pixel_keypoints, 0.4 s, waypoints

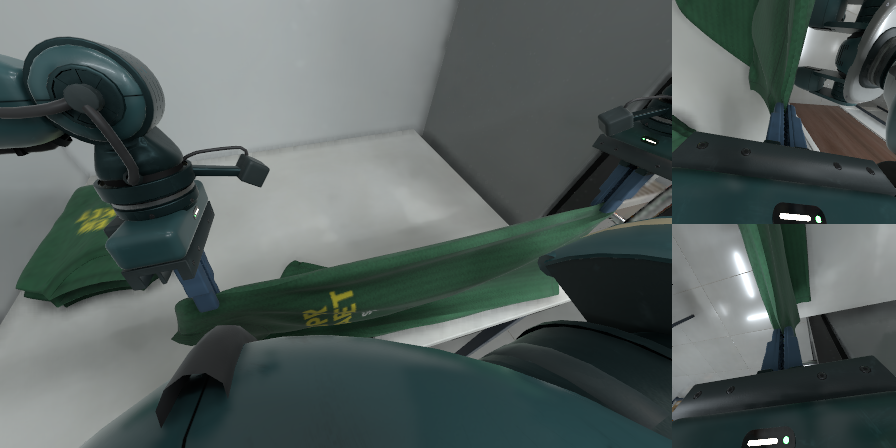R 434 -34 402, 3 74 68, -26 -65 72, 4. L -148 83 289, 7 84 53, 25 51 -83, 3. Base. Head -22 48. Camera 1302, 0 -67 -74

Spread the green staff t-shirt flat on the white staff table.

R792368612750476580740467571 L345472661380604622381589605 B500500500
